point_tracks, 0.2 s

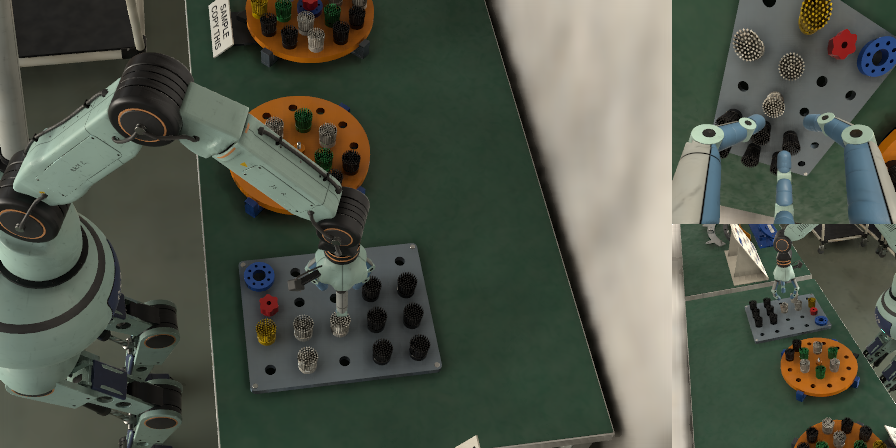R 8 121 1725, -1 52 85, -3 -85 52, 51, tips 0 -33 147, 29 17 146, -29 17 146. Base. Camera 1649, 3 -53 -85
0: (340.5, 258.1, 1.623)
1: (340.1, 309.3, 1.707)
2: (338.7, 274.0, 1.744)
3: (0.000, -0.033, 0.147)
4: (0.029, 0.017, 0.146)
5: (-0.029, 0.017, 0.146)
base: (0.000, 0.000, 0.000)

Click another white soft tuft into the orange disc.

0: (339.2, 273.2, 1.634)
1: (339.0, 323.7, 1.717)
2: (337.3, 288.3, 1.754)
3: (0.000, -0.033, 0.146)
5: (-0.029, 0.018, 0.146)
